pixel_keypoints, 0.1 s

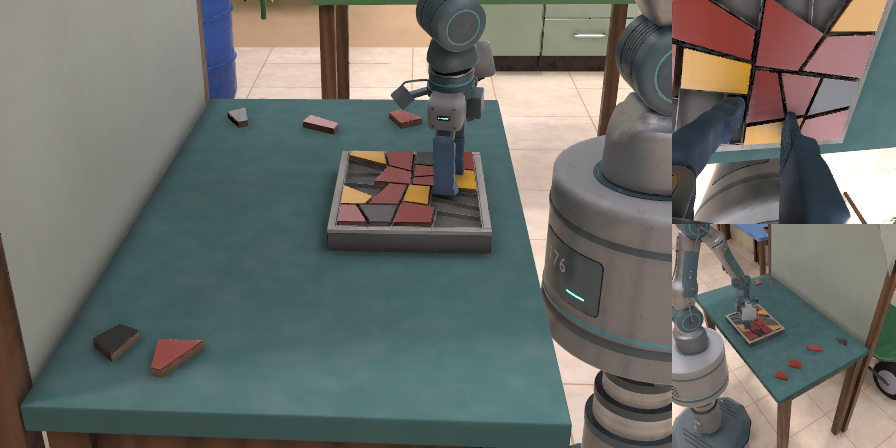R 176 -84 1386, 9 79 61, 28 -61 74, 49. Base. Camera 604, -2 -89 -45

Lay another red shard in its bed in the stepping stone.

R614311499609436497620393502 B500500500
